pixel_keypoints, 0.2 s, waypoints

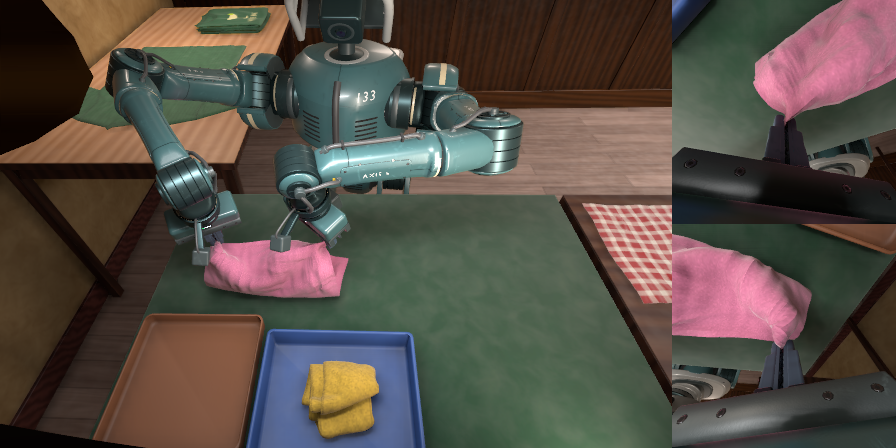R -232 28 703, -9 41 91, -91 34 -25, 2. L -14 29 691, 20 50 85, -68 -55 48, 2. Base. Camera 1448, -3 -69 -73

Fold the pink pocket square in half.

R369481535392516531378522531 L476482518490526513495534516
